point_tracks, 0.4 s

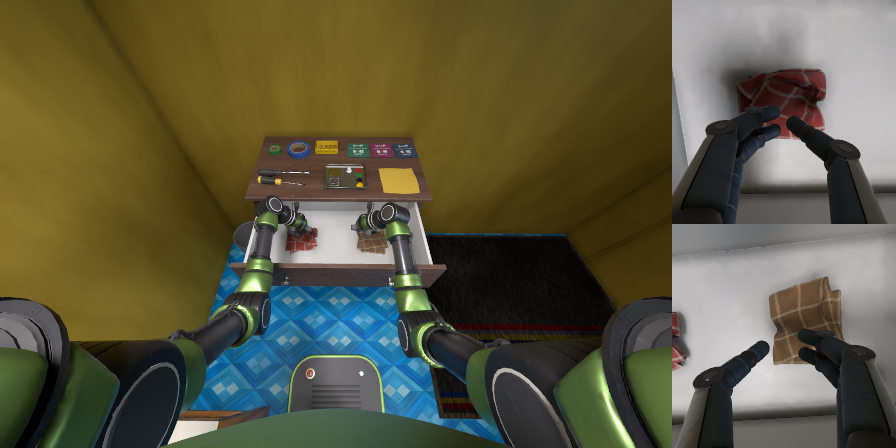R 121 24 943, 1 23 97, 100 0 -1, 31, tips 0 -25 146, 12 23 146, -12 23 146. L -154 34 972, 2 36 93, 100 7 -5, 6, tips 0 11 145, 12 -13 146, -12 -10 147. Base. Head 0 54. Camera 883, 0 -58 -81
0: (367.6, 222.0, 0.826)
1: (357.8, 228.7, 0.943)
2: (369.9, 228.8, 0.942)
3: (0.000, -0.025, 0.146)
4: (0.012, 0.023, 0.146)
5: (-0.012, 0.023, 0.146)
10: (294.3, 220.5, 0.861)
11: (302.4, 231.1, 0.972)
12: (296.5, 230.6, 0.973)
13: (0.000, 0.011, 0.145)
14: (0.012, -0.013, 0.146)
15: (-0.012, -0.010, 0.147)
base: (0.000, 0.000, 0.000)
head: (-0.001, 0.948)

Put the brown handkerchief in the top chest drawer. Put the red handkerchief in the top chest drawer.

5: (-0.012, 0.024, 0.146)
10: (291.0, 220.8, 0.898)
11: (298.3, 233.7, 1.003)
12: (294.0, 233.1, 1.005)
13: (0.000, 0.005, 0.145)
14: (0.012, -0.005, 0.147)
15: (-0.012, -0.004, 0.147)
